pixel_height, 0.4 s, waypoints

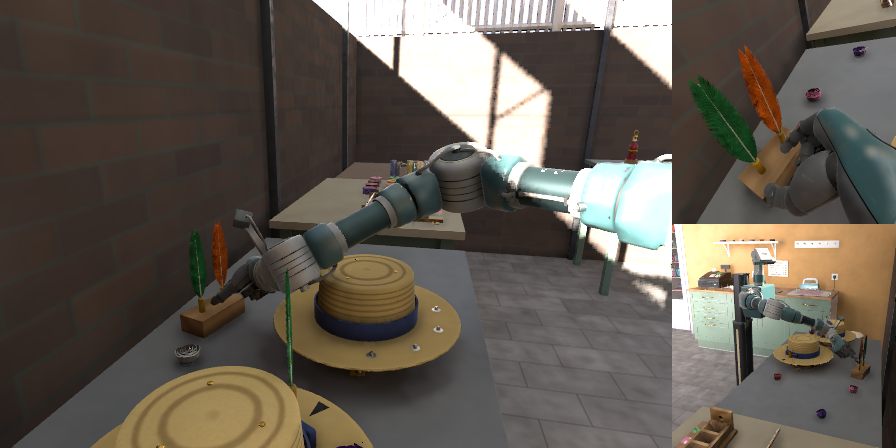R -215 347 731, -78 61 11, 15 0 99, 25, tips 15 19 124, 15 74 125, 6 43 75, -10 40 67, -21 39 59. Base. Camera 433, 0 28 96, 100 0 0

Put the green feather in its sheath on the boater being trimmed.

R222292084500500500499t500501500i500499500m500500500r500500500l499500500 B500499500
